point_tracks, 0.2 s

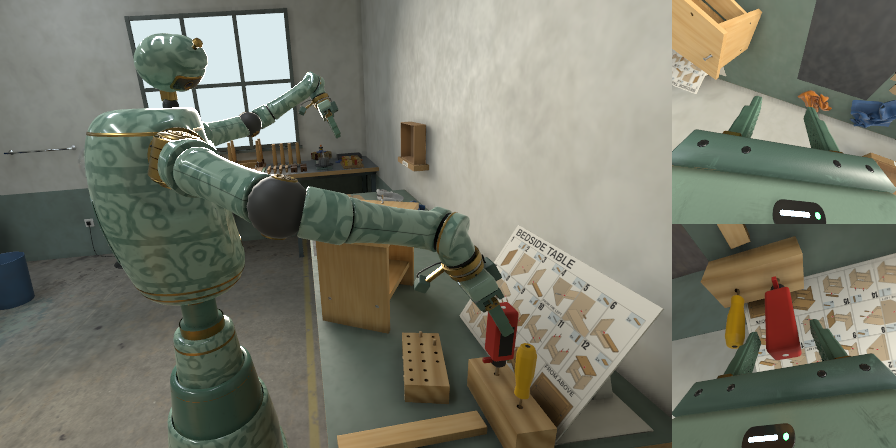R 301 175 714, 55 77 32, -10 -32 94, 70. L 5 -351 1458, 45 89 6, 2 -7 100, 60. Base. Camera 1443, -7 -94 -32
0: (466.1, 268.9, 0.676)
1: (506.0, 329.2, 0.672)
2: (482.6, 303.0, 0.756)
10: (322.3, 104.2, 1.451)
11: (336.5, 134.0, 1.498)
12: (336.0, 130.6, 1.418)
base: (0.000, 0.000, 0.000)

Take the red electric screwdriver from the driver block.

0: (473.4, 281.2, 0.686)
1: (513.1, 340.6, 0.682)
2: (489.2, 313.5, 0.766)
10: (322.2, 104.2, 1.452)
11: (336.5, 134.0, 1.498)
12: (336.0, 130.6, 1.418)
